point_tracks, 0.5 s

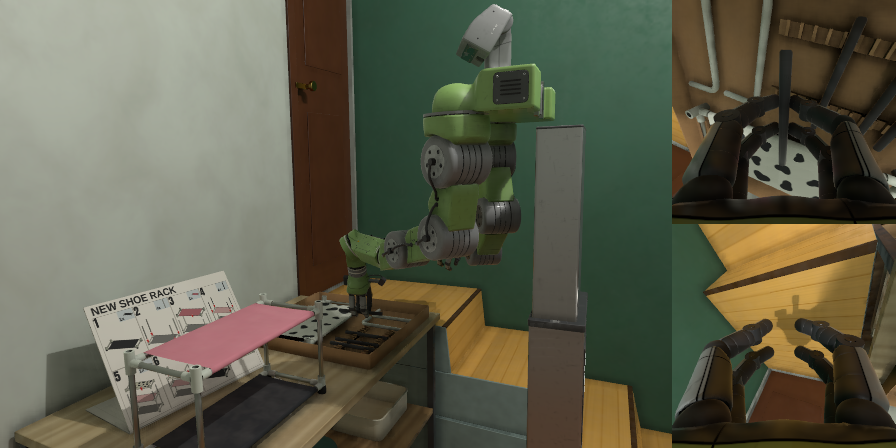R 443 153 1936, 2 79 62, -69 46 -56, 24, tips 18 -20 146, 18 20 146, -18 20 146, -18 -21 147. L 87 290 1639, 12 90 42, -30 43 -85, 6, tips 18 11 146, 18 -11 146, -18 -11 146, -18 11 146. Base. Camera 1373, -3 -99 -14
0: (451.9, 238.5, 1.862)
1: (451.2, 259.2, 1.948)
2: (445.0, 264.9, 1.924)
3: (0.018, -0.020, 0.146)
4: (0.018, 0.020, 0.146)
5: (-0.018, 0.020, 0.146)
6: (-0.018, -0.021, 0.147)
10: (357.6, 279.8, 1.589)
11: (360.2, 313.0, 1.628)
12: (362.2, 308.4, 1.650)
13: (0.018, 0.011, 0.146)
14: (0.018, -0.011, 0.146)
15: (-0.018, -0.011, 0.146)
16: (-0.018, 0.011, 0.146)
base: (0.000, 0.000, 0.000)

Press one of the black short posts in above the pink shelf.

0: (451.9, 238.5, 1.862)
1: (451.3, 259.2, 1.948)
2: (445.0, 264.9, 1.924)
6: (-0.018, -0.020, 0.147)
10: (334.1, 272.8, 1.555)
11: (335.8, 302.5, 1.617)
12: (335.6, 298.1, 1.633)
13: (0.018, 0.004, 0.143)
14: (0.018, 0.002, 0.141)
15: (-0.018, 0.002, 0.141)
16: (-0.018, -0.001, 0.141)
